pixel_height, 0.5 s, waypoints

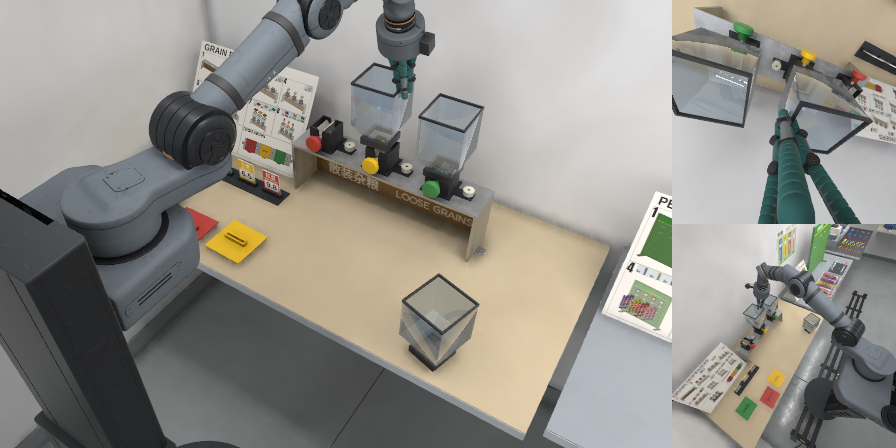R 153 764 1244, 13 95 26, -86 24 -44, 9. Base. Camera 1164, 0 69 72, 100 1 0

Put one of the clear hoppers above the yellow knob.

R405089397501503499491 B500500500
